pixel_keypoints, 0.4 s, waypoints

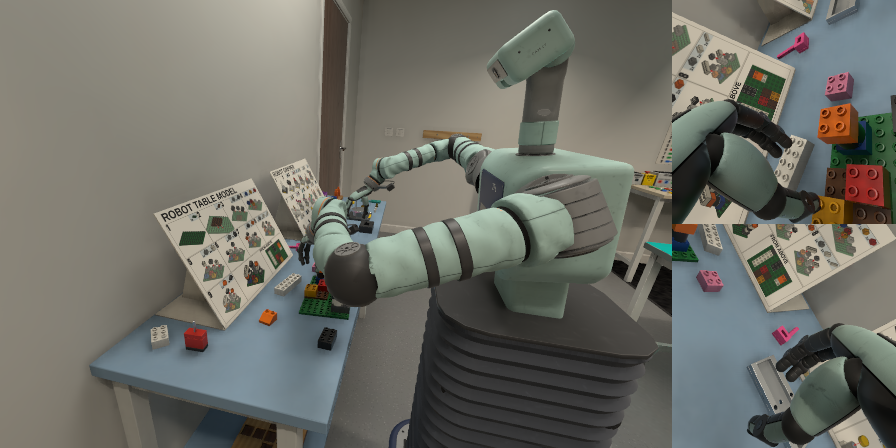R 74 -29 1146, -5 94 33, -98 2 -22, 46, tips 13 10 104, 18 68 105, 3 69 105. L -68 113 860, -4 94 34, 58 29 -76, 46, tips 13 -10 104, 17 -68 105, 3 -69 105. Base. Camera 483, 5 -94 -33

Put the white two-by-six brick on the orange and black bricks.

R521439500t500500500i500500500m500501500 L452505526462568539443559511t500500500i500499500m500500500
